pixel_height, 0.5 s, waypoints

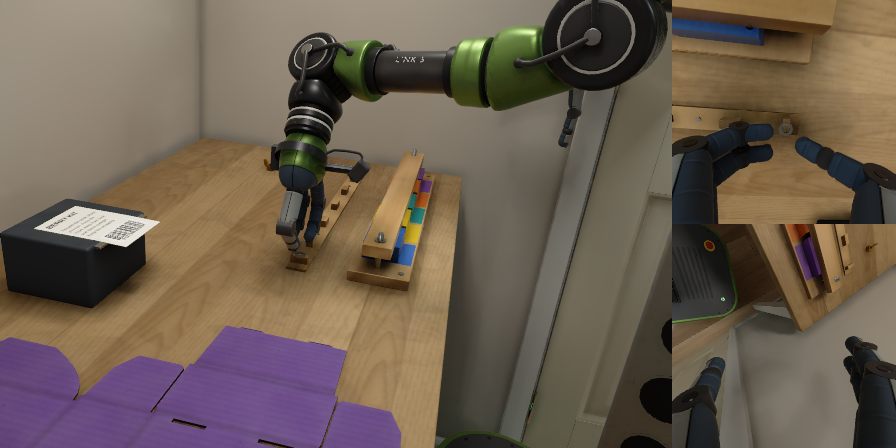R 382 212 1090, -33 91 24, -74 -41 54, 126, tips 0 -75 146, 12 74 147, -12 74 147. L -22 344 728, 0 100 -3, -23 -3 -97, 20, tips 0 19 129, 12 -18 130, -12 -17 130. Base. Camera 373, 4 39 92, 100 -9 0

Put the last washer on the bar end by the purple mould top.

R531114161i500500500m500500500 L296253015500500500501t500500500i500500500m500500500 B500500500
